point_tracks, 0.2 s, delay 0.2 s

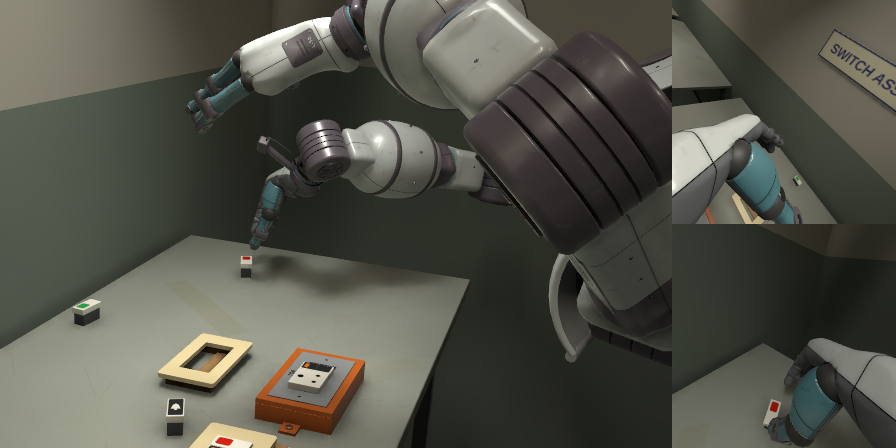R -152 17 1614, -47 85 24, -8 -31 95, 36, tips 21 19 153, 21 97 154, 9 55 93. L -115 -167 1083, -42 29 86, 78 -37 50, 119, tips 21 14 152, 30 -130 154, 6 -130 154. Base. Camera 1420, 7 -96 -28
0: (284.0, 178.0, 1.585)
1: (255.7, 236.6, 1.587)
2: (256.1, 227.4, 1.641)
3: (0.021, 0.019, 0.153)
4: (0.021, 0.097, 0.154)
5: (0.009, 0.055, 0.093)
10: (279.7, 51.0, 0.980)
11: (289.6, 78.7, 1.118)
12: (199.7, 110.2, 1.048)
13: (0.021, 0.014, 0.152)
14: (0.030, -0.130, 0.154)
15: (0.006, -0.130, 0.154)
base: (0.000, 0.000, 0.000)

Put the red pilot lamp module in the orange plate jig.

0: (277.4, 193.4, 1.591)
1: (248.7, 251.6, 1.592)
2: (249.3, 241.8, 1.646)
10: (279.6, 51.1, 0.980)
11: (289.5, 78.9, 1.118)
12: (199.6, 110.4, 1.048)
